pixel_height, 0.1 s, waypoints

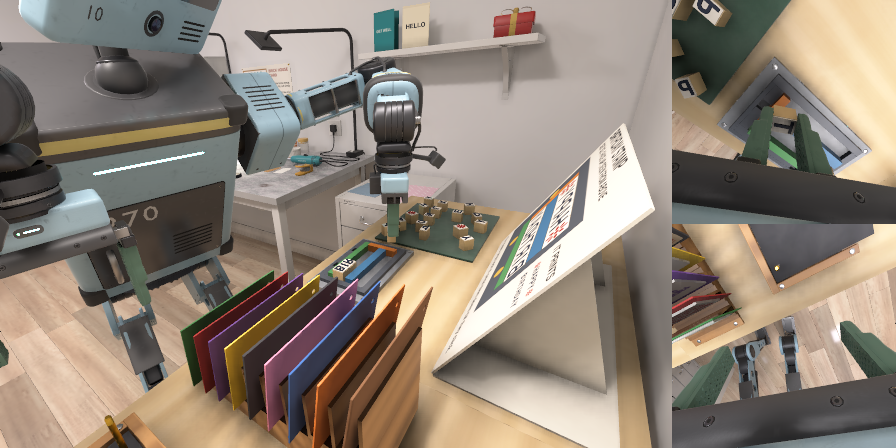R -278 205 259, -1 100 0, -74 0 -67, 110. L 97 286 601, 0 100 1, -10 1 -99, 23. Base. Camera 366, -3 41 91, 100 7 0

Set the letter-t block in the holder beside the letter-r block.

R075318161500500499500 L373232080500435500494 B500500500
